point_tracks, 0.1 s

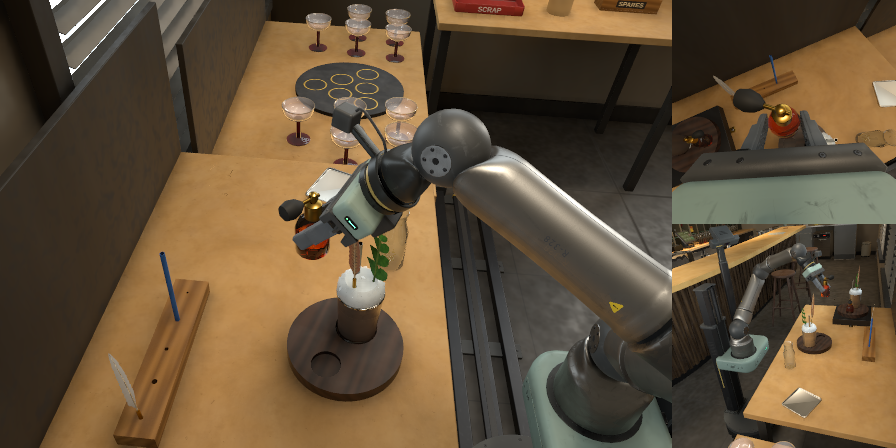R -27 3 709, -63 35 69, 42 -59 69, 45. Base. Camera 1653, 4 -74 -67
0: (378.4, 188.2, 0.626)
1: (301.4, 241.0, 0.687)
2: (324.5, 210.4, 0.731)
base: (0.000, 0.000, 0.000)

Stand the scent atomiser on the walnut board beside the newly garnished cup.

0: (393.6, 231.4, 0.634)
1: (317.4, 275.8, 0.699)
2: (339.7, 246.9, 0.739)
